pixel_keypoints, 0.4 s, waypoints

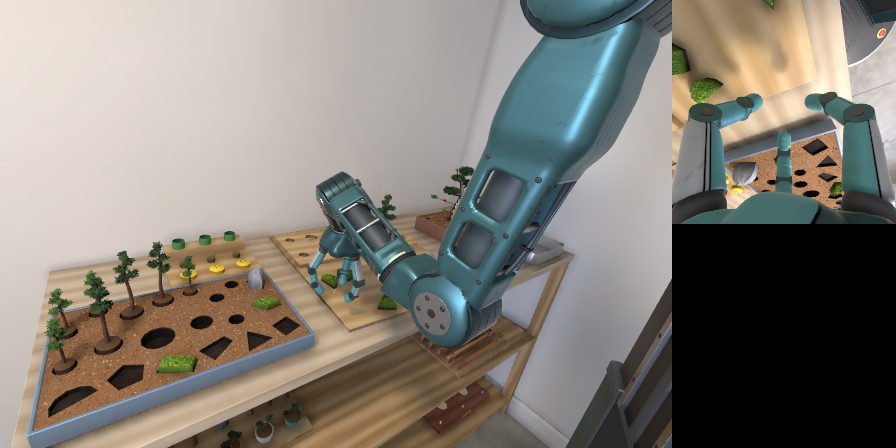R 3 141 717, -11 93 36, -34 30 -89, 57, tips 0 -37 152, 32 18 152, -32 18 152. Base. Camera 477, 10 -92 -37

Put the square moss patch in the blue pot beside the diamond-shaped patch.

R559512627554565619547588623t500501500i500500500m500500500 B500500500
